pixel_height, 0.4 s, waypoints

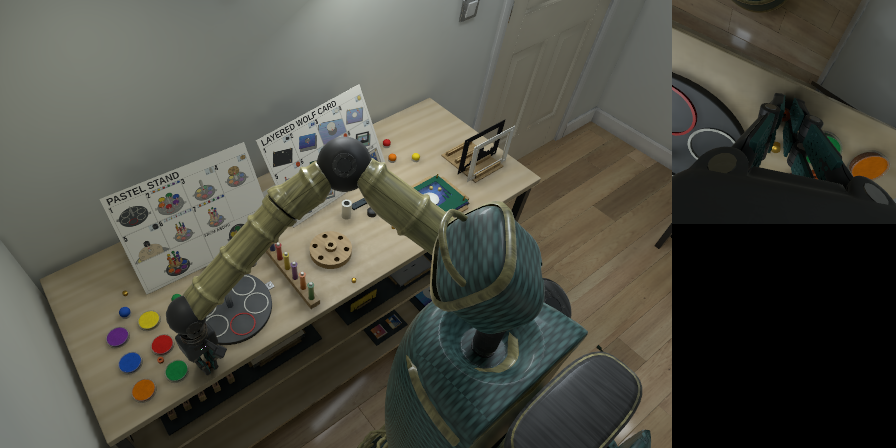R -327 1236 597, 1 100 0, -73 0 -68, 10. Base. Camera 1257, 0 76 65, 100 0 0

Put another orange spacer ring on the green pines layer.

R212348051499499501498 B500500500
